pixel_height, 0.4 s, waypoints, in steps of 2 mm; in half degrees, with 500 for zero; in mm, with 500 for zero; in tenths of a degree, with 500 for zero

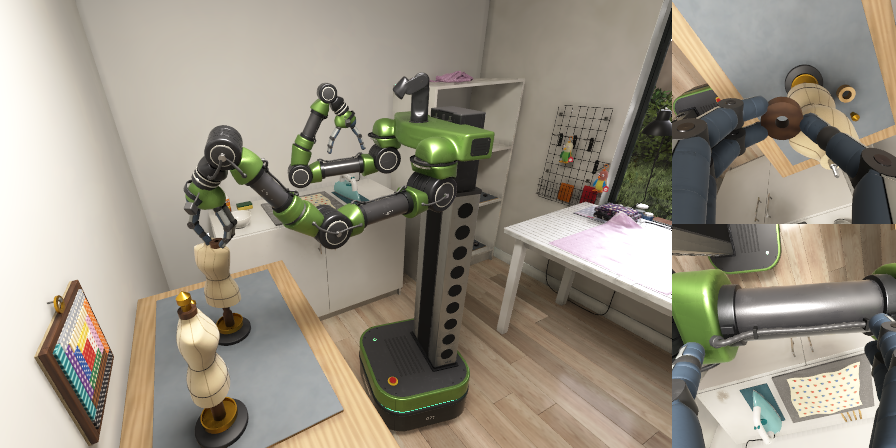R 29 316 1403, 0 100 0, -98 0 -21, 126, tips 0 -75 146, 12 74 147, -12 74 147. L -312 367 708, 0 100 1, -99 0 15, 24, tips 0 21 145, 12 -21 147, -12 -19 146. Base. Camera 1599, -2 43 90, 100 5 0

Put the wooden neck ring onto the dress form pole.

R345147641500500500500 L204217625499503501485t500490497i500509497m500507498 B500500500
